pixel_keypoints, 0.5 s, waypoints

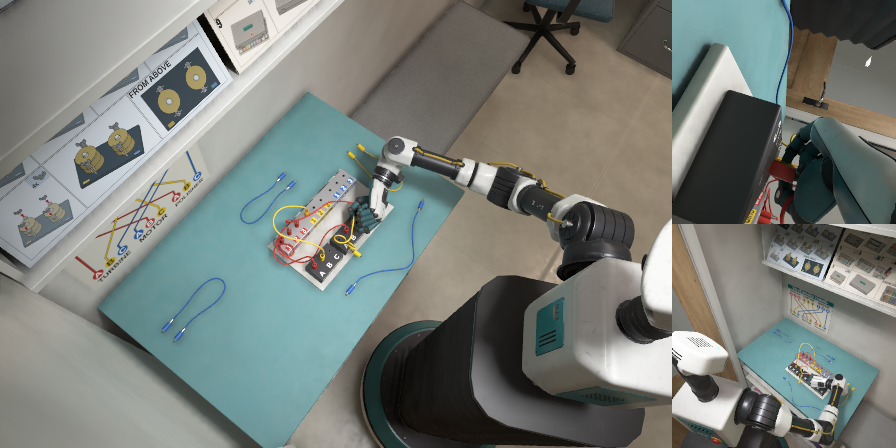R 39 -2 1339, -85 48 22, 37 84 -40, 0, tips 15 37 105, 18 58 109, 7 45 63, -10 43 56, -22 41 51. Base. Camera 1272, 5 -41 -91

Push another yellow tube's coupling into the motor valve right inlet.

R551464499512489501515502498t503490502i500509499m499499509r500497509l501498505 B500500500
